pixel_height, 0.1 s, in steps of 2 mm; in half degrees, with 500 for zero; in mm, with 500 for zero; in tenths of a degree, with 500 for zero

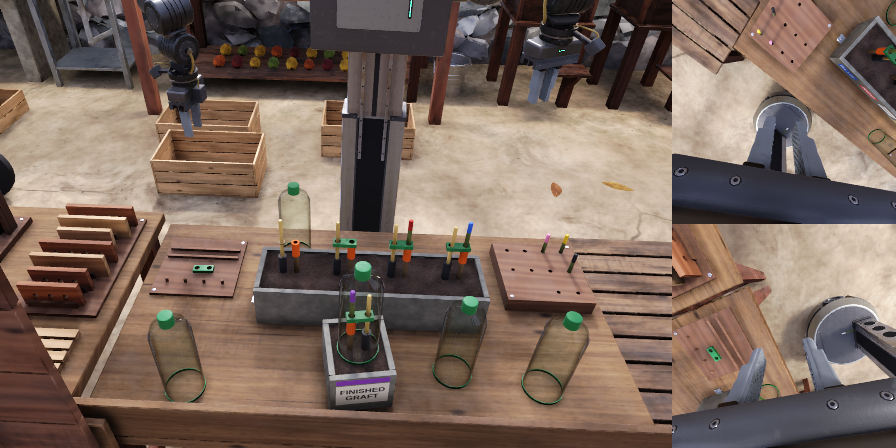R -357 644 1177, 0 100 0, 19 0 98, 44. L 443 476 1028, -1 100 0, -92 0 -40, 21. Base. Camera 1689, 1 63 77, 100 -2 0

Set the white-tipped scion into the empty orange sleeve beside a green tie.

R192126522500500500500 L538094607 B452500500
